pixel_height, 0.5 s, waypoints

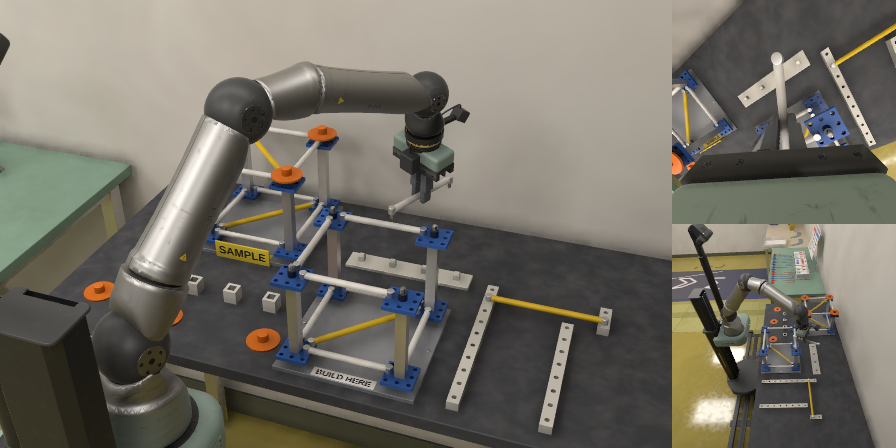R 146 784 1331, 1 98 18, 66 12 -74, 11. Base. Camera 1032, -1 54 84, 100 2 0

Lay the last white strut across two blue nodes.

R420231257504450498489 B500500500
